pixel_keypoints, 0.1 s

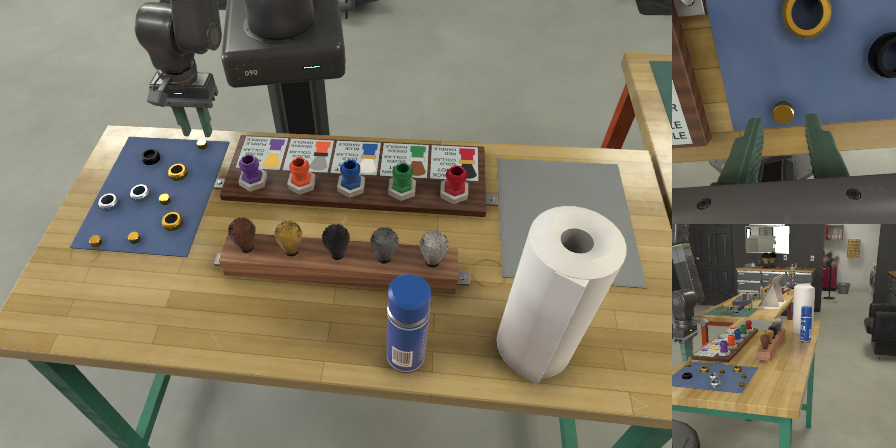R -276 -188 1146, 7 64 77, -99 -7 14, 33. Camera 1566, -6 -64 -77

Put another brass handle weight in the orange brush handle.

R345283499374358500348357499
